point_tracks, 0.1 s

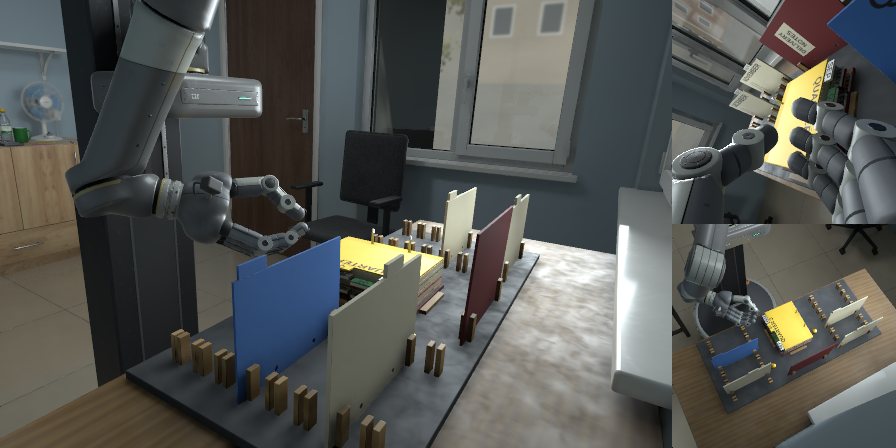R -74 -2 709, 93 18 31, -9 96 -28, 10, tips 0 -18 176, 30 15 178, 0 16 178, -30 16 178. Base. Camera 342, 4 -96 -27
0: (215.6, 207.3, 0.671)
1: (291.0, 212.8, 0.713)
2: (288.8, 230.4, 0.705)
3: (0.000, -0.018, 0.176)
4: (0.030, 0.015, 0.178)
5: (0.000, 0.016, 0.178)
6: (-0.030, 0.016, 0.178)
base: (0.000, 0.000, 0.000)

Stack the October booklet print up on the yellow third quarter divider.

0: (215.6, 194.3, 0.604)
1: (295.4, 201.1, 0.661)
2: (295.2, 219.0, 0.648)
3: (0.000, -0.017, 0.176)
5: (0.000, 0.015, 0.178)
6: (-0.030, 0.015, 0.178)
